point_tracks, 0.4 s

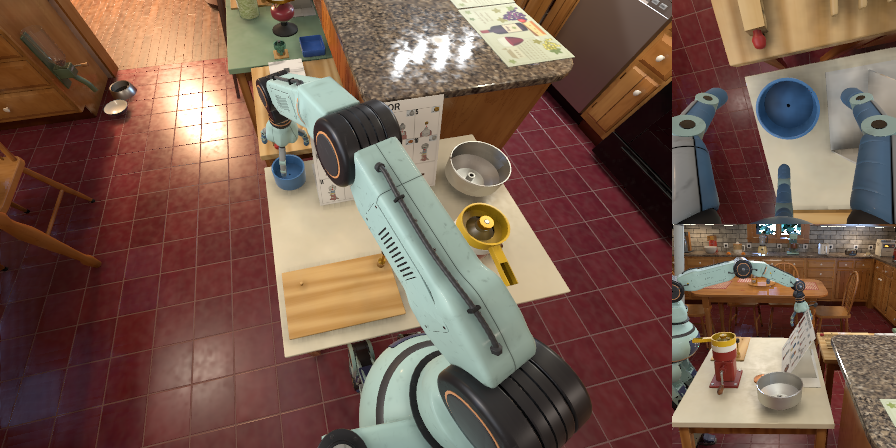R -164 -233 866, -10 31 95, 87 49 -7, 137, tips 0 -76 147, 66 39 147, -66 38 147. Base. Camera 795, 0 -47 -88
0: (280.7, 126.4, 0.752)
1: (263.2, 139.0, 0.871)
2: (305.0, 162.2, 0.861)
3: (0.000, -0.076, 0.147)
4: (0.066, 0.039, 0.147)
5: (-0.066, 0.038, 0.147)
base: (0.000, 0.000, 0.000)

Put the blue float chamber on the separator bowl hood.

0: (284.2, 141.5, 0.799)
1: (266.3, 151.1, 0.916)
2: (306.7, 172.7, 0.910)
4: (0.067, 0.038, 0.147)
